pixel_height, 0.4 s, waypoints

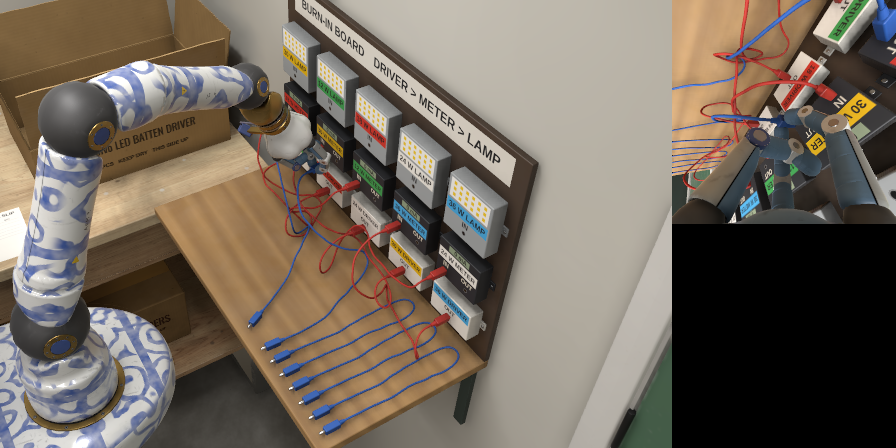R -25 891 1107, 43 86 27, 71 -50 50, 18, tips 0 28 99, 11 3 143, -11 3 144. Base. Camera 1053, 1 68 73, 100 -2 0

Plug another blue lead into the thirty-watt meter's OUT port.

R315166159504505499485t500500500i485499492m516499492
